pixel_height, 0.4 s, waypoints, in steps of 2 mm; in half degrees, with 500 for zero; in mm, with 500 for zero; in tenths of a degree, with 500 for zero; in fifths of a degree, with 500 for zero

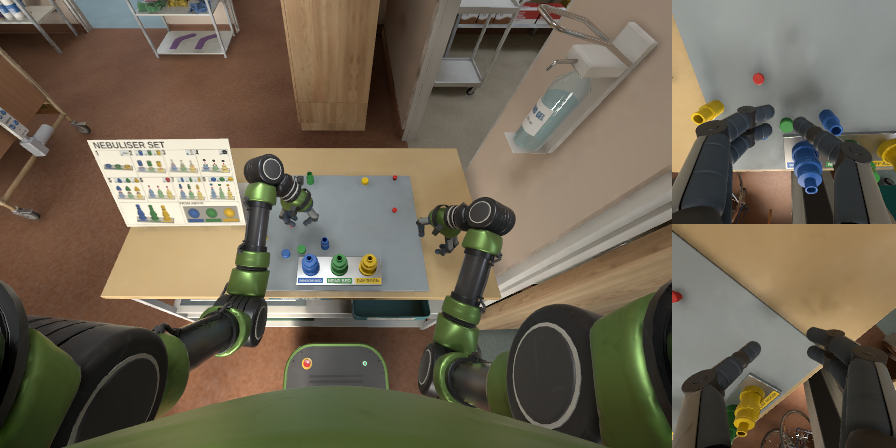R 288 724 355, 0 100 1, 70 1 -72, 51, tips 0 -35 145, 12 33 146, -12 33 147. L -113 724 422, -4 100 1, 99 4 -16, 21, tips 0 18 144, 12 -19 145, -12 -20 145. Base. Head 0 60. Camera 1652, 0 87 50, 100 0 0

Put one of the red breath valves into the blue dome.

R430240464500500500501t500500500i500500500m500500500 L289214453499487500513t500508502i500494502m500495502 B500500500 E500500
